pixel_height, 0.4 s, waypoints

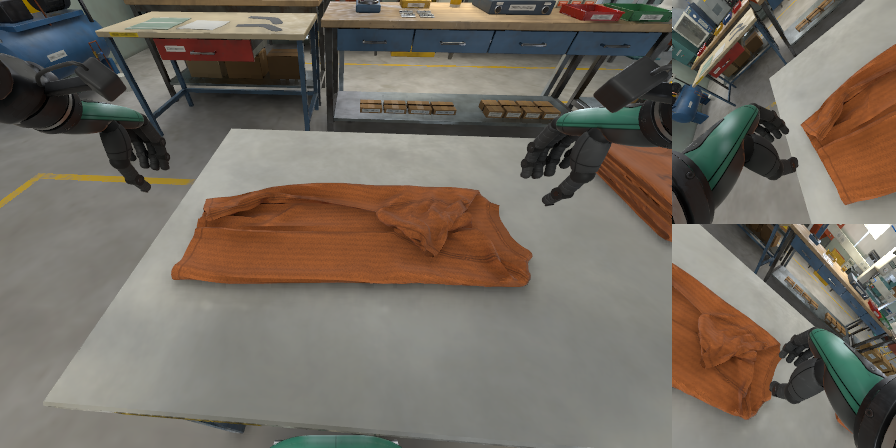R 297 237 296, -1 100 5, 0 -5 100, 41, tips 15 19 125, 21 75 126, 4 74 125, -12 75 121, -28 77 109. L -302 256 347, 0 100 0, 0 0 -100, 40, tips 15 -19 124, 21 -74 125, 4 -75 125, -12 -75 122, -28 -77 109. Base. Head 0 36. Camera 420, 0 74 67, 100 0 0

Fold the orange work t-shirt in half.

R541182184500500500501t500499500i500501500m500500500r500500501l500500500 L150172163500500500501t500501500i500500500m500499501l500500500 B487503611 E500500
